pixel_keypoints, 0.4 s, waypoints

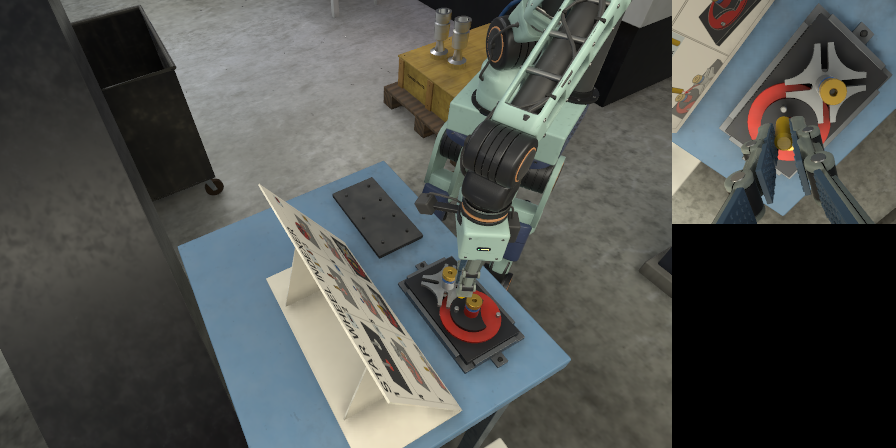R 219 98 735, 7 65 75, 13 -76 64, 15. Base. Camera 1655, -7 -65 -76

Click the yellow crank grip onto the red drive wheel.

R637530522625600526625586513 B500500500
